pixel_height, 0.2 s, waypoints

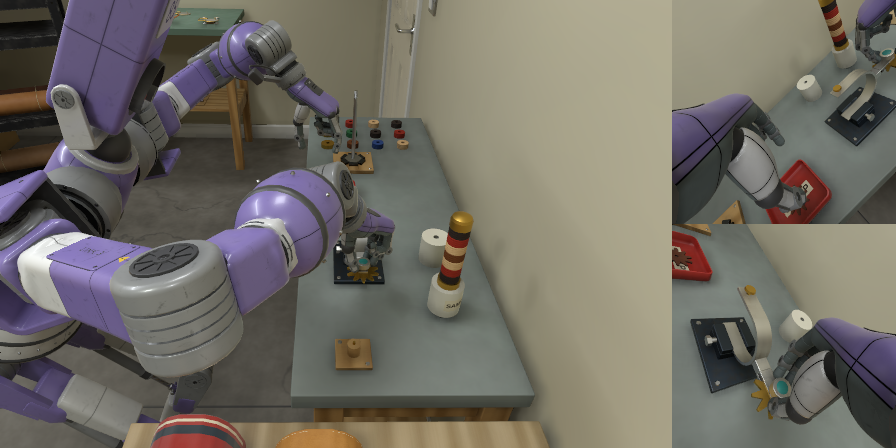R 59 533 628, 0 100 0, 75 0 66, 21, tips 15 27 124, 23 63 125, 6 63 126, -10 40 66. L -27 444 897, 0 100 0, -97 0 23, 38, tips 15 -11 124, 15 -83 125, 6 -43 74, -10 -40 66. Base. Camera 629, 1 59 81, 100 -2 0

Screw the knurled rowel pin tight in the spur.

R363260096501591500483t501511498i499496499m500496498r500500495 L318145185500500500501t500500500i500500500m500500500r500500499 B500500500
